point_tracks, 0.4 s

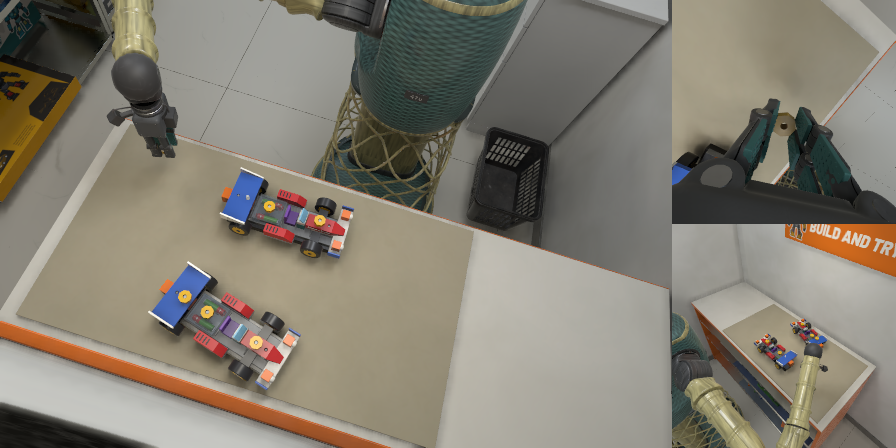R -404 -185 1083, -12 40 91, 0 -91 41, 23. Base. Camera 1083, 11 -40 -91
0: (150.4, 112.5, 0.974)
1: (161.5, 151.9, 1.074)
2: (164.3, 136.7, 1.091)
base: (0.000, 0.000, 0.000)

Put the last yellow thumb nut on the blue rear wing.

0: (177.7, 125.0, 0.957)
1: (189.3, 159.7, 1.063)
2: (186.8, 152.6, 1.070)
